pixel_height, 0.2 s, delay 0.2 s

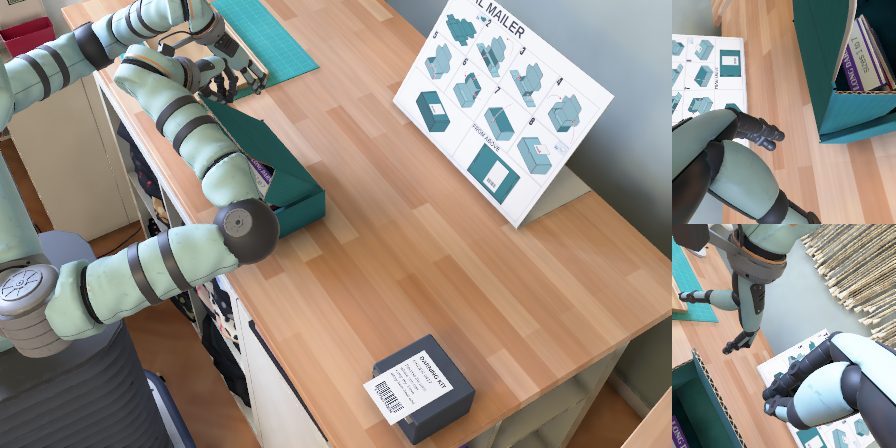R -189 852 971, 26 95 17, 55 -29 78, 0, tips 12 35 104, 18 41 105, 3 40 105. L -192 938 1121, -7 94 35, -92 -20 34, 81, tips 13 10 103, 18 -89 104, 3 -90 105. Base. Camera 1108, 0 78 63, 100 0 0

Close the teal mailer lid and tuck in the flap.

R205124205500500500500t501503499i500500500m500500500 L254100144516488518500t500501501i500500501m500499500 B500500500
